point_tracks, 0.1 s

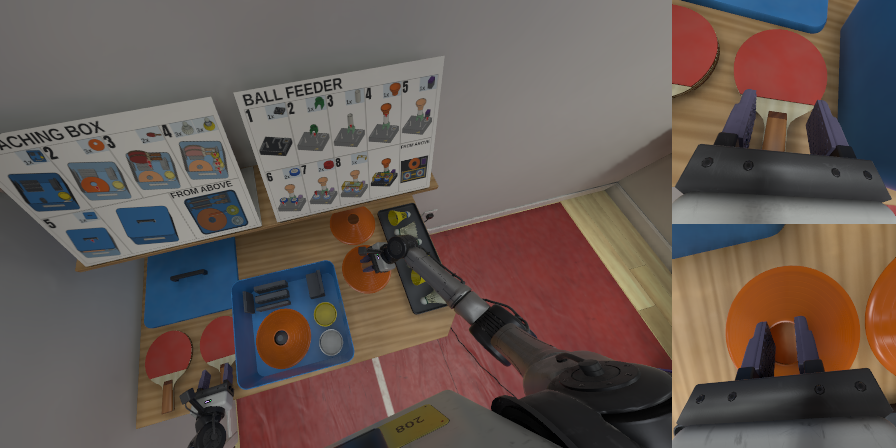R 114 150 898, -56 45 69, -24 -89 39, 25. L -362 456 751, -23 -54 81, 96 -26 11, 56. Base. Head -21 67. Camera 1743, 0 -40 -92
0: (389.7, 251.8, 0.814)
1: (368.1, 270.0, 0.889)
2: (364.4, 258.2, 0.906)
10: (209.3, 418.7, 0.653)
11: (228.9, 368.3, 0.755)
12: (203.7, 376.3, 0.746)
base: (0.000, 0.000, 0.000)
head: (-0.359, 1.162)

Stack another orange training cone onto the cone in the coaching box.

0: (390.1, 251.2, 0.809)
1: (368.4, 269.9, 0.883)
2: (364.6, 257.5, 0.901)
